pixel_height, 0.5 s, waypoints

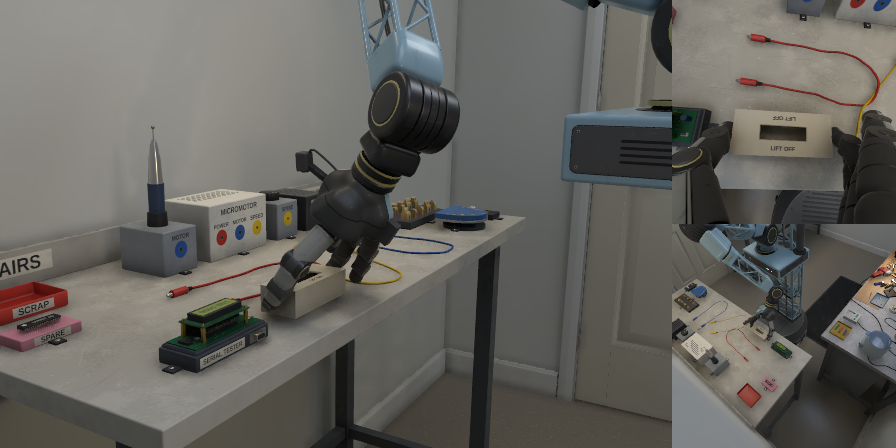R -37 264 892, -46 83 32, 51 -5 86, 121, tips 0 -75 176, 30 108 170, 0 70 179, -30 98 175. Base. Camera 306, 0 21 98, 100 -1 0

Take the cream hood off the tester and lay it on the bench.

R307281036500500500485t500527501i500501500m500458497r500500500 B500500500
